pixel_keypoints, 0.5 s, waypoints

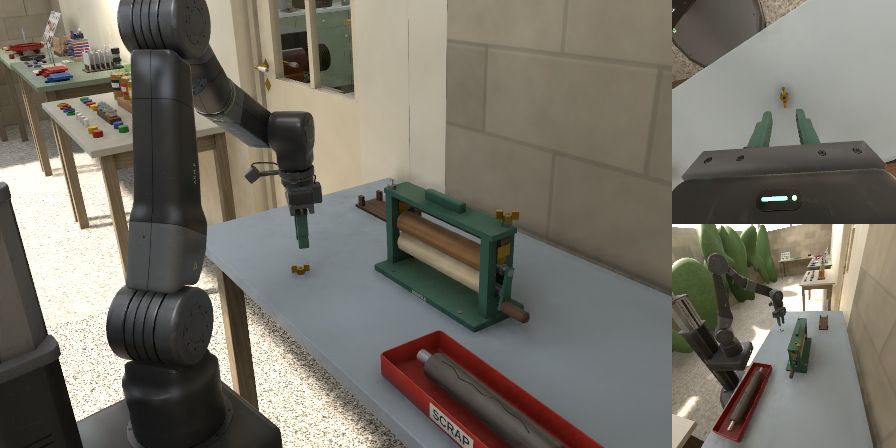R -69 29 1305, 6 92 40, -16 -38 91, 34. Base. Camera 619, -6 -92 -40

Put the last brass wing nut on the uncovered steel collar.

R457453507463542507460527507 B500500500
